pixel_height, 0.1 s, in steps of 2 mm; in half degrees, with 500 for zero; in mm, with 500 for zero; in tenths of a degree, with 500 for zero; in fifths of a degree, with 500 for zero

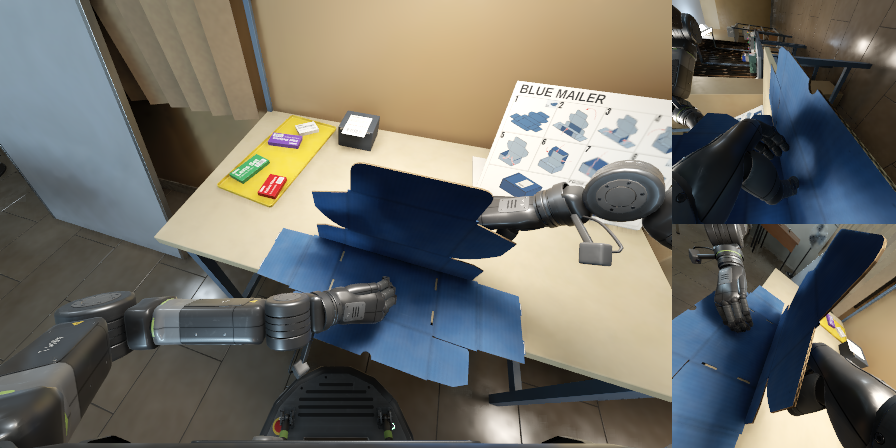R 269 431 268, 0 100 0, -89 0 46, 6, tips 15 36 124, 21 57 126, 4 57 125, -12 58 122, -27 60 109. L 71 539 218, 24 68 69, -96 8 25, 40, tips 15 -19 124, 21 -74 125, 4 -74 125, -12 -75 122, -27 -77 109. Base. Head 0 49. Camera 1337, 0 80 60, 100 0 0

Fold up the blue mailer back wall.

R496244457502516502499t500500500i500500500m500500500r500499500l500500500 L367293395498499500499t515499500i500499500m500500500r500499500l500500500 B500500500
